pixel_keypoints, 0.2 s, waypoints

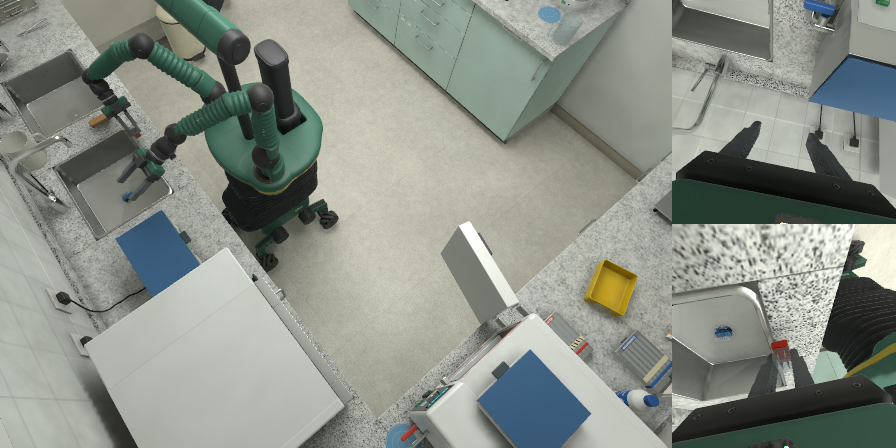R -885 -407 1880, 43 74 51, 73 -62 28, 23. L -725 -124 1487, -71 69 17, 62 72 -32, 77. Base. Camera 1766, 0 -40 -92

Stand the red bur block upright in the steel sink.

R277328485294366487298363483 L314409500 B500500500
